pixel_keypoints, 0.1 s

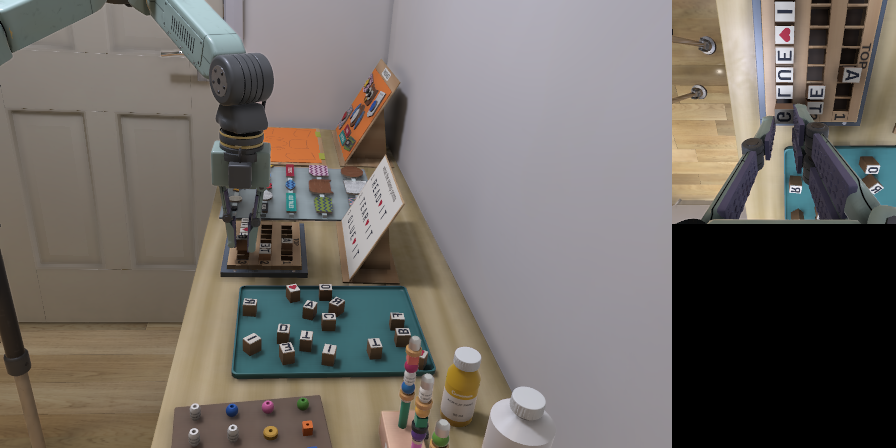R -148 18 911, -7 89 44, 99 2 10, 18. Base. Camera 493, 6 -89 -44

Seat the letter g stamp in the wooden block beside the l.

R406412502397519502416519501 B500500500
